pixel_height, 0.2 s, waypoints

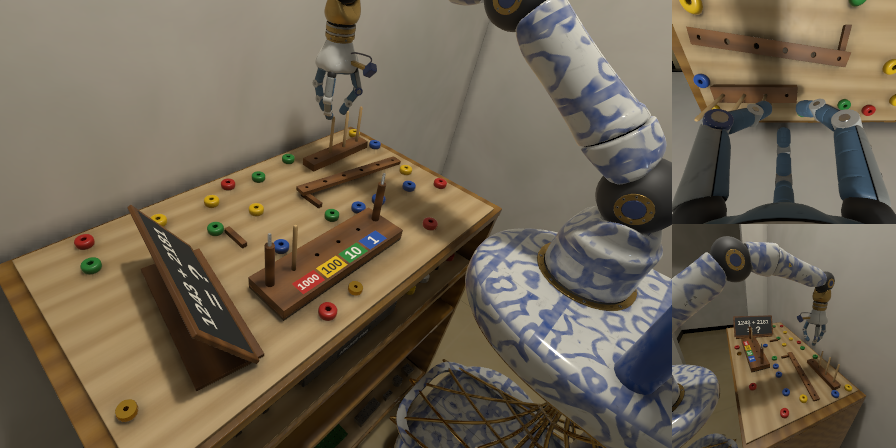R 31 399 873, -1 100 -1, -96 -1 -27, 33, tips 0 -24 147, 21 12 147, -21 12 147. Base. Camera 570, 6 64 76, 100 -10 0

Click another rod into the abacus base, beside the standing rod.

R333105161501500500501t500500500i501500500m500500500 B500500500
